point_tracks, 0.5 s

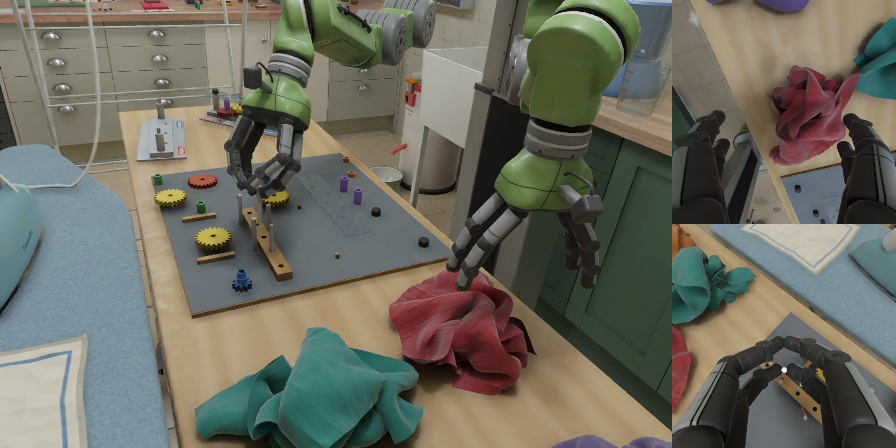R -113 -55 706, -28 96 -6, -91 -24 34, 0, tips 18 -6 146, 18 7 146, -18 10 147, -18 -10 147. L 216 54 597, -4 87 49, -99 1 -10, 126, tips 18 74 147, 18 -74 147, -18 -74 147, -18 74 147. Base. Camera 454, 4 -87 -49
0: (278.2, 101.2, 0.713)
1: (259.6, 184.8, 0.702)
2: (247.2, 181.7, 0.709)
3: (0.018, -0.006, 0.146)
4: (0.018, 0.007, 0.146)
5: (-0.018, 0.010, 0.147)
6: (-0.018, -0.010, 0.147)
10: (545.4, 175.3, 0.538)
11: (459.3, 270.2, 0.590)
12: (579.1, 268.1, 0.604)
13: (0.018, 0.074, 0.147)
14: (0.018, -0.074, 0.147)
15: (-0.018, -0.074, 0.147)
16: (-0.018, 0.074, 0.147)
base: (0.000, 0.000, 0.000)

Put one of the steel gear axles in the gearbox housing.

0: (252.9, 75.3, 0.778)
1: (230.8, 150.5, 0.769)
2: (220.5, 147.4, 0.778)
3: (0.018, -0.004, 0.145)
4: (0.018, 0.003, 0.144)
5: (-0.018, 0.004, 0.144)
6: (-0.018, -0.004, 0.144)
10: (545.1, 175.0, 0.538)
11: (459.1, 270.0, 0.590)
12: (578.8, 267.9, 0.605)
